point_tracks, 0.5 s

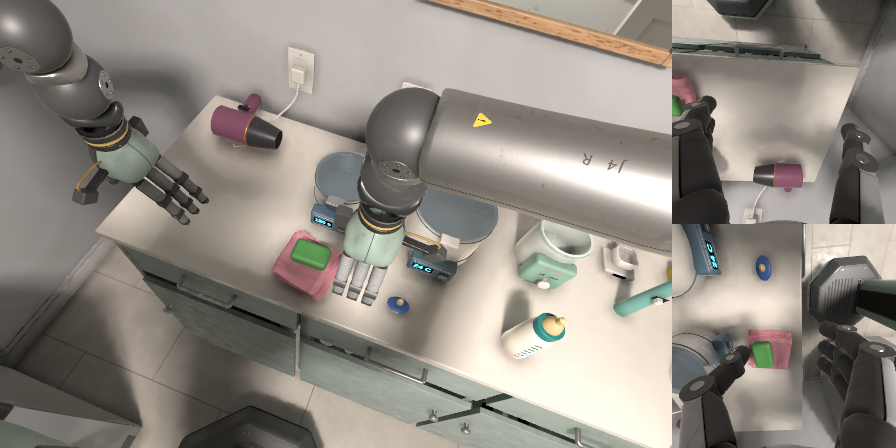R 43 67 574, -9 53 84, -33 78 -53, 77, tips 0 -48 145, 23 46 147, 0 46 147, -23 46 147. L -324 -56 619, -9 45 89, -93 -35 9, 126, tips 0 76 145, 23 -79 144, 0 -84 142, -23 -90 138. Camera 704, 10 -54 -84
0: (375.9, 225.7, 0.473)
1: (370.3, 240.6, 0.599)
2: (352.7, 291.2, 0.548)
3: (0.000, -0.048, 0.145)
4: (0.023, 0.046, 0.147)
5: (0.000, 0.046, 0.147)
6: (-0.023, 0.046, 0.147)
10: (117.3, 146.9, 0.512)
11: (112.0, 176.8, 0.625)
12: (186.5, 205.6, 0.613)
13: (0.000, 0.076, 0.145)
14: (0.023, -0.079, 0.144)
15: (0.000, -0.084, 0.142)
16: (-0.023, -0.090, 0.138)

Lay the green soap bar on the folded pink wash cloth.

0: (375.3, 224.6, 0.474)
1: (370.0, 240.2, 0.601)
2: (352.4, 290.7, 0.549)
3: (0.000, -0.049, 0.145)
4: (0.023, 0.047, 0.147)
5: (0.000, 0.047, 0.147)
10: (117.5, 145.9, 0.514)
11: (112.1, 176.0, 0.627)
12: (186.5, 204.7, 0.614)
13: (0.000, 0.075, 0.146)
15: (0.000, -0.083, 0.142)
16: (-0.023, -0.091, 0.138)
